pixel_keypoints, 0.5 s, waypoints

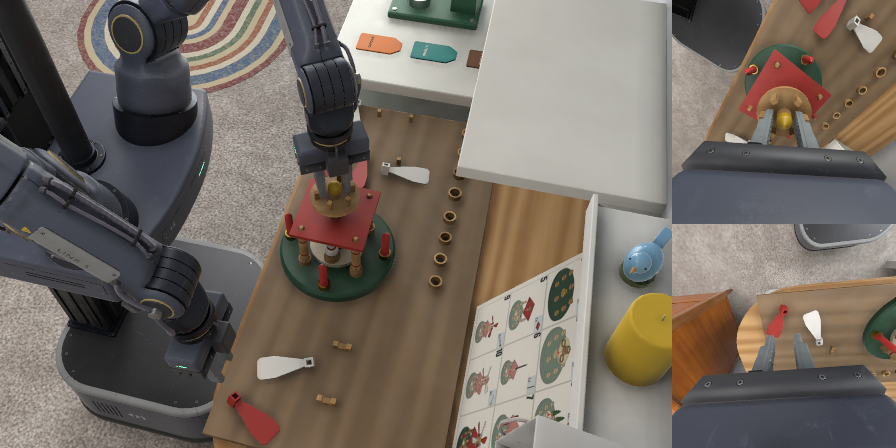R -171 207 1030, 16 61 78, 26 -79 56, 26. L -3 -62 1164, 4 59 81, 97 -23 12, 30. Base. Camera 1106, -3 -59 -81

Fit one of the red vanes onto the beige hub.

R358648500 L496332485513406486484415487 B500500500
